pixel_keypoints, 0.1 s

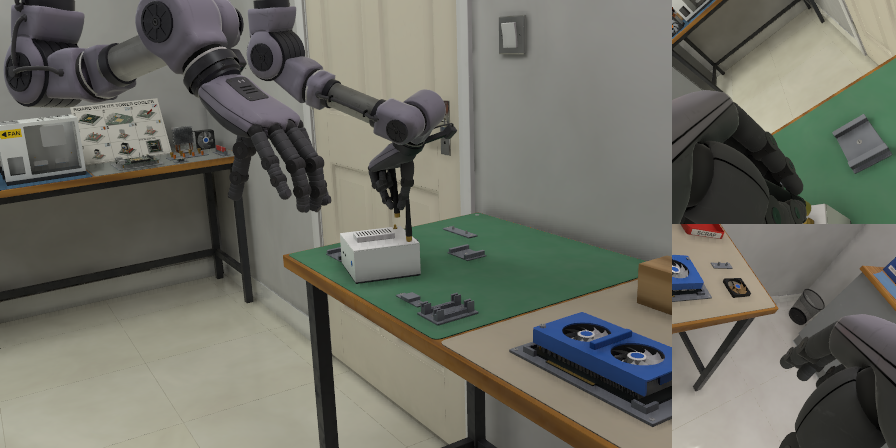R -69 -35 803, 7 96 26, 85 8 -53, 96, tips 15 -12 123, 26 105 124, 5 106 125, -16 106 122, -40 102 103. L 129 -45 1481, 6 96 26, 56 18 -81, 4, tips 15 -36 124, 21 -54 125, 5 -56 125, -12 -43 56, -28 -40 50. Base. Camera 475, -7 -96 -26

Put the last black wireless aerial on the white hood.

R429294500400449500481458500t500500500 L555388496561474498554472494t501490497i500506498m500506498r500500500l500500500 B500500500
